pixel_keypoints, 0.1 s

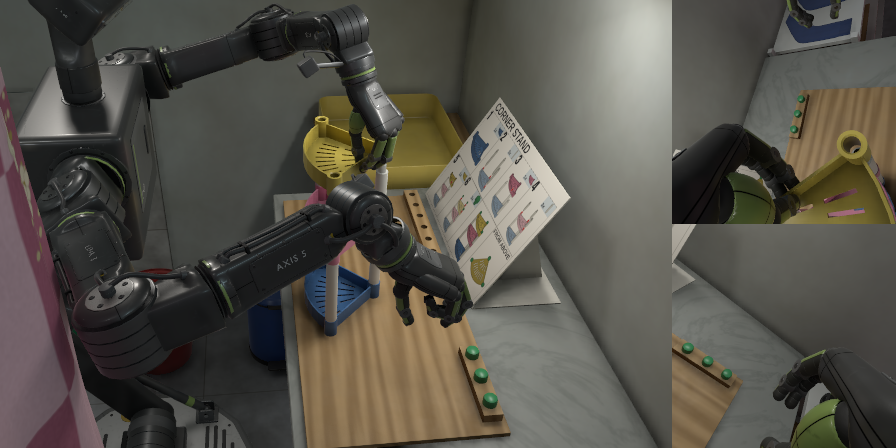R 127 128 960, -1 81 59, 99 -6 10, 35, tips 15 22 124, 23 72 125, 6 72 125, -10 40 66, -21 39 60. L 47 -106 1174, -17 73 67, -74 -54 40, 0, tips 15 -40 124, 23 -54 125, 7 -53 125, -10 -43 56, -22 -42 51. Base. Camera 957, 2 -81 -59

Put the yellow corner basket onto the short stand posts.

R597534500572637501607633500t500500500i500500500m500500500r500500500l500500499 L541325505521407505532418504t502479491i499510495m499510495r500500500l500500500 B500500500
